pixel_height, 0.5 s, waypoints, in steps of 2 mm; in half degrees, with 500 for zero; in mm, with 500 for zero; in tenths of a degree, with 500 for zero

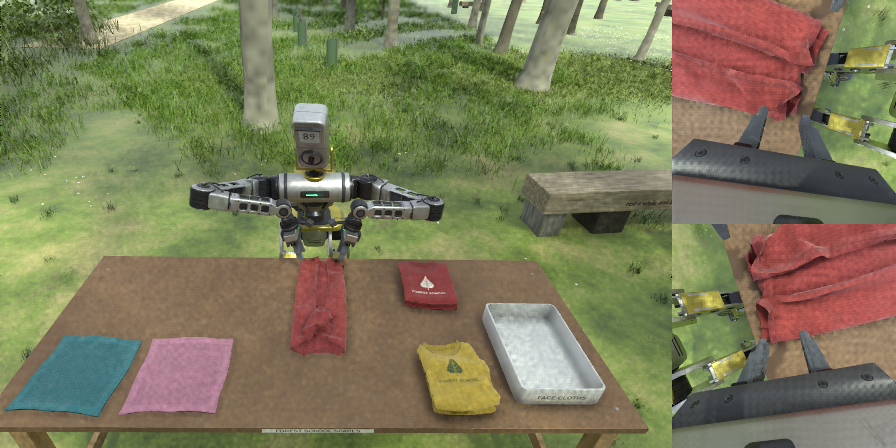R -116 994 1315, 30 95 -5, -4 -4 -100, 43. L 41 996 1322, -31 95 -5, -7 3 100, 44. Base. Camera 1803, 1 54 84, 100 -2 0

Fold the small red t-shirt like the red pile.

R303256393498495500500 L337256393498505499500 B500500500
